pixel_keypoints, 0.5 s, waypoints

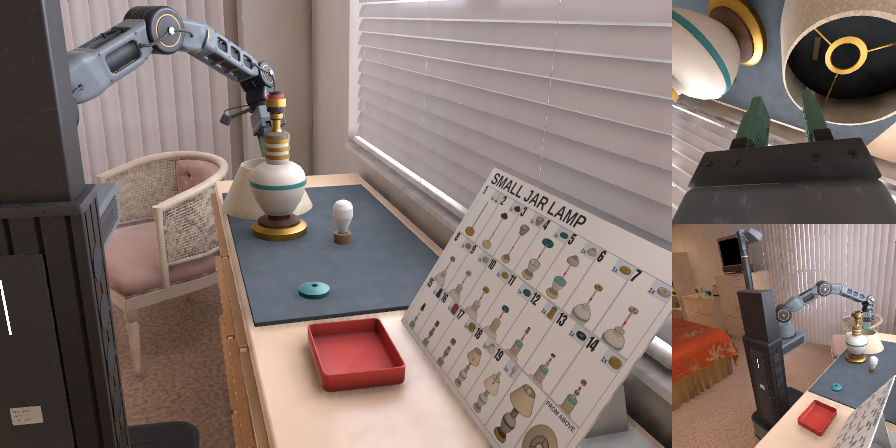R -165 -190 1539, 20 98 -5, -34 11 93, 40. Base. Camera 498, 0 -94 -33

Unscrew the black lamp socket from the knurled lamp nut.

R426255456427327469439328463 B500500500
